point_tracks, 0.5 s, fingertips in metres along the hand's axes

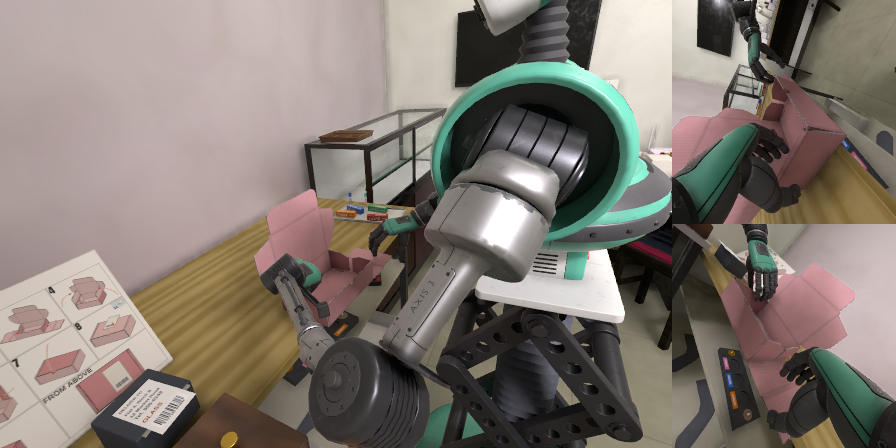R 150 91 1020, -30 84 46, -95 -20 -25, 51, tips 15 14 124, 21 80 126, 4 80 125, -13 81 122, -27 83 109. L -88 179 831, -30 64 71, -59 46 -66, 47, tips 15 -16 124, 21 -78 125, 4 -78 125, -13 -78 122, -27 -80 109. Base. Camera 563, -10 -90 -41
0: (399.1, 219.5, 0.966)
1: (394.6, 254.6, 1.029)
2: (373.4, 250.5, 1.011)
3 thumb: (0.015, 0.014, 0.124)
4 index: (0.021, 0.080, 0.126)
5 middle: (0.004, 0.080, 0.125)
6 ring: (-0.013, 0.081, 0.122)
7 little: (-0.027, 0.083, 0.109)
10: (311.9, 268.8, 0.746)
11: (290.8, 302.9, 0.809)
12: (308.5, 286.8, 0.853)
13 thumb: (0.015, -0.016, 0.124)
14 index: (0.021, -0.078, 0.125)
15 middle: (0.004, -0.078, 0.125)
16 ring: (-0.013, -0.078, 0.122)
17 little: (-0.027, -0.080, 0.109)
base: (0.000, 0.000, 0.000)

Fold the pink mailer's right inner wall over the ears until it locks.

0: (399.1, 219.6, 0.966)
1: (394.6, 254.6, 1.029)
2: (373.4, 250.6, 1.011)
10: (309.6, 232.5, 0.793)
11: (306.3, 281.2, 0.821)
12: (318.9, 266.8, 0.875)
